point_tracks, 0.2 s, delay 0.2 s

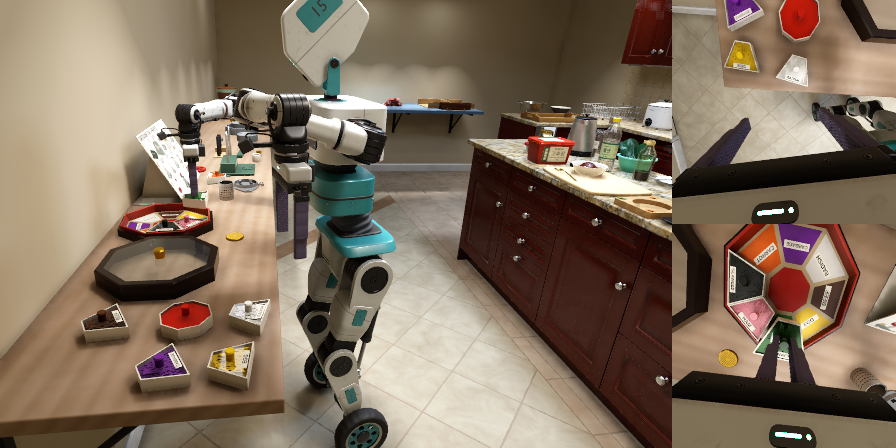R -482 -111 1488, -3 93 37, -29 -37 88, 18. L -93 30 902, -4 93 37, -35 -36 86, 128. Base. Camera 587, 4 -93 -37
0: (190.4, 155.9, 1.443)
1: (193.6, 192.2, 1.471)
2: (193.6, 188.9, 1.504)
10: (289.7, 181.6, 0.857)
11: (281.1, 224.5, 0.966)
12: (299.8, 252.5, 0.838)
base: (0.000, 0.000, 0.000)

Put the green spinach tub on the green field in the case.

0: (189.3, 158.8, 1.445)
1: (192.6, 194.8, 1.475)
2: (191.8, 191.9, 1.503)
10: (289.8, 181.6, 0.857)
11: (281.2, 224.5, 0.966)
12: (299.9, 252.5, 0.838)
